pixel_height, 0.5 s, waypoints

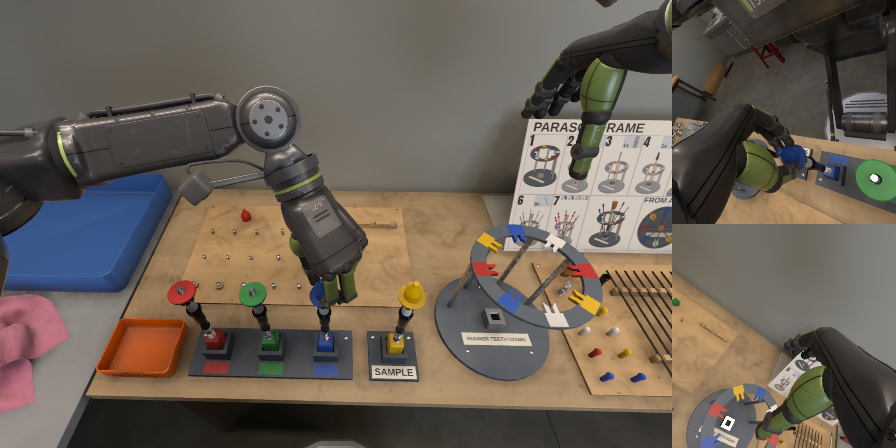R 252 213 322, 0 100 0, 0 0 100, 96, tips 15 -12 123, 21 106 124, 4 106 125, -13 107 122, -28 104 102. L -19 386 225, 0 100 -1, -63 0 78, 18, tips 16 -30 124, 24 -64 125, 6 -62 125, -10 -43 56, -22 -42 51. Base. Head 0 49. Camera 625, 0 75 66, 100 0 0

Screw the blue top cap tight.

R554135412500500500500 L323286239501566500502t500502500i500498500m500498500r500500500l500500500 B500500500
